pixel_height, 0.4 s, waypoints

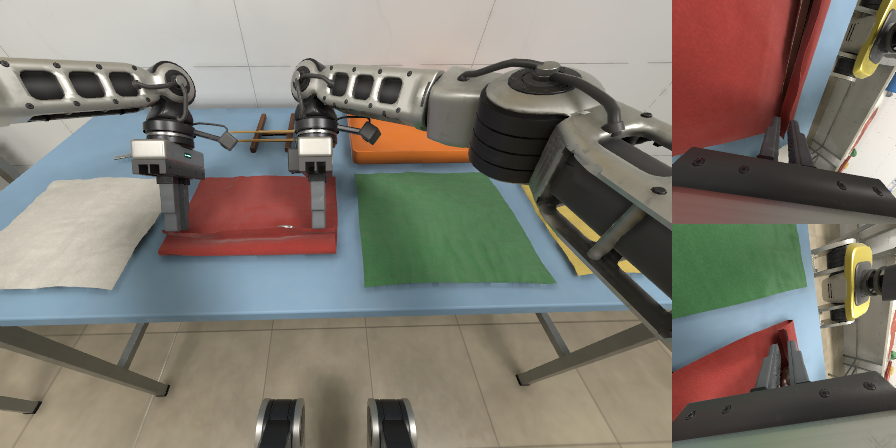R -28 312 282, 2 73 -68, 1 -68 -73, 12. L -256 312 276, 1 73 -68, 2 -68 -73, 12. Base. Head 0 49. Camera 344, 0 75 66, 100 0 0

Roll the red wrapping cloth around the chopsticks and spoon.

R318220036500500500512 L174223036500500500512 B500500500 E500500
